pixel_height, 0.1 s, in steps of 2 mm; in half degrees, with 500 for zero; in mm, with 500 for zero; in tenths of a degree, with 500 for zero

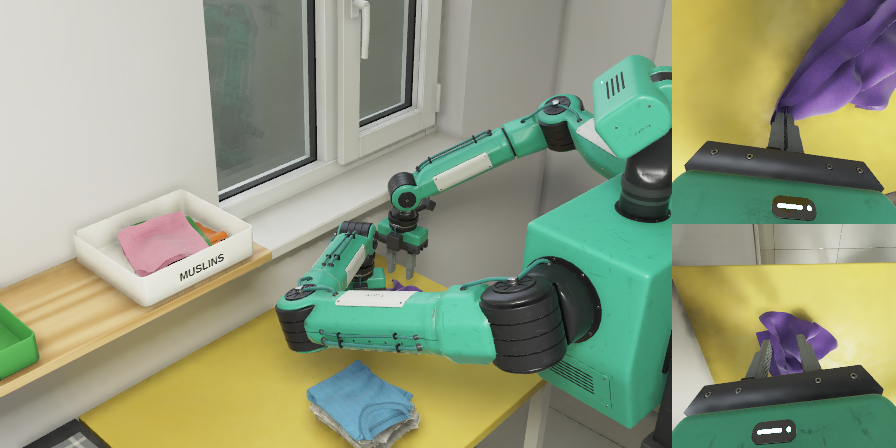R 151 1058 1654, -1 100 0, 82 1 -57, 38. L 54 1099 1511, 5 100 -3, 100 -5 6, 2. Base. Camera 1907, 0 49 87, 100 0 0

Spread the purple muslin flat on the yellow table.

R400269424500501500504 L360319404500500500502 B500500500
